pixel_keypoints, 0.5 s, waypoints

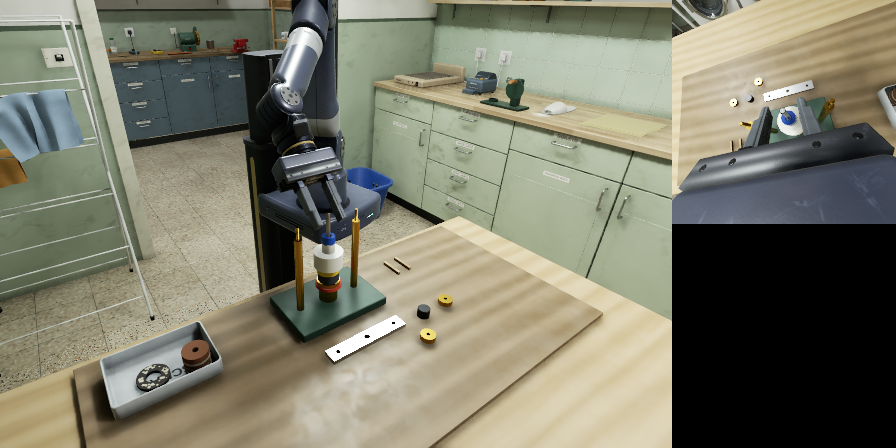R -14 -11 713, 40 90 -16, -82 27 -51, 38. Base. Camera 1360, 1 -88 -48

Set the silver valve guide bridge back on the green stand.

R466361419512449454485466435 B500500500
